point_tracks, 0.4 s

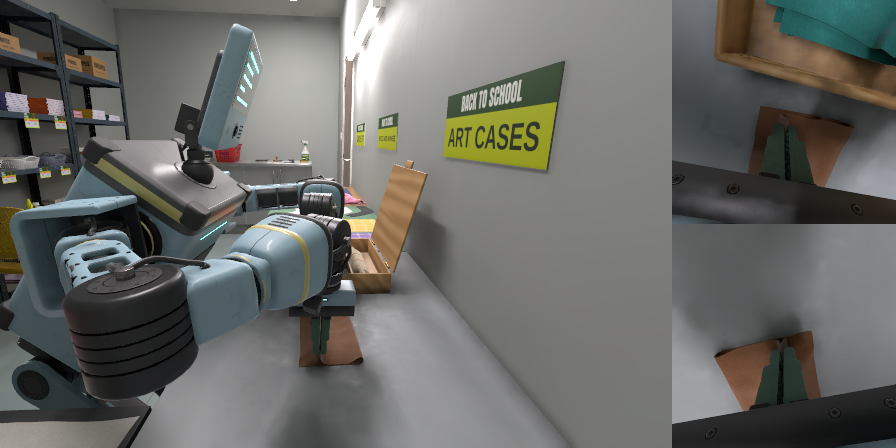R -30 221 633, -5 96 29, -99 -2 -11, 2. L -54 168 851, -5 98 20, 99 3 12, 2. Base. Camera 398, 2 -97 -23
0: (321.2, 284.6, 0.599)
1: (324.6, 344.4, 0.634)
2: (312.4, 344.6, 0.632)
10: (314.6, 244.2, 0.827)
11: (317.4, 291.7, 0.853)
12: (308.2, 291.7, 0.850)
base: (0.000, 0.000, 0.000)

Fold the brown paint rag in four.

0: (320.9, 289.9, 0.602)
1: (326.1, 349.0, 0.637)
2: (315.2, 349.6, 0.635)
10: (314.7, 248.3, 0.831)
11: (318.8, 295.4, 0.856)
12: (310.6, 295.6, 0.854)
